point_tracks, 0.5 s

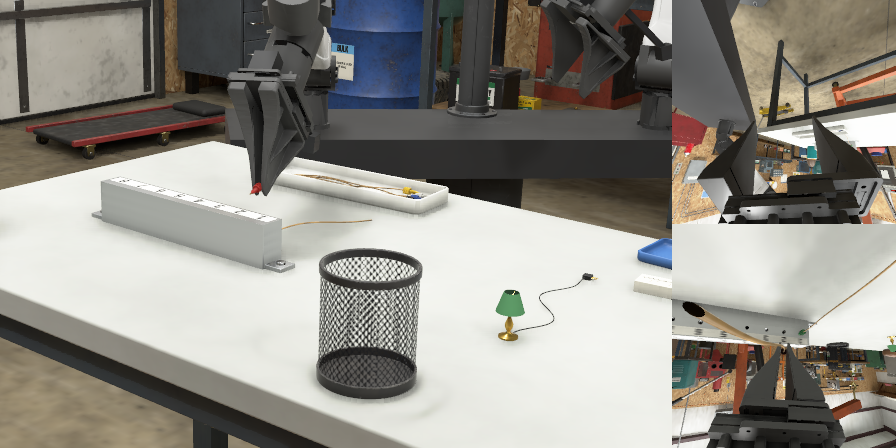R -80 -43 1227, -26 83 -50, 93 8 -36, 8. L 350 -209 1657, -64 76 12, 33 41 -85, 75. Camera 389, 3 -95 -30
0: (292.5, 98.9, 1.287)
1: (250.1, 182.7, 1.232)
2: (273.0, 184.4, 1.222)
10: (625.8, 18.0, 1.643)
11: (588.4, 91.3, 1.617)
12: (555.7, 72.2, 1.698)

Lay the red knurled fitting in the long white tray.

0: (253.5, 74.9, 1.306)
1: (241.9, 163.7, 1.250)
2: (262.8, 163.7, 1.251)
10: (625.7, 17.9, 1.643)
11: (588.4, 91.2, 1.617)
12: (555.7, 72.1, 1.698)
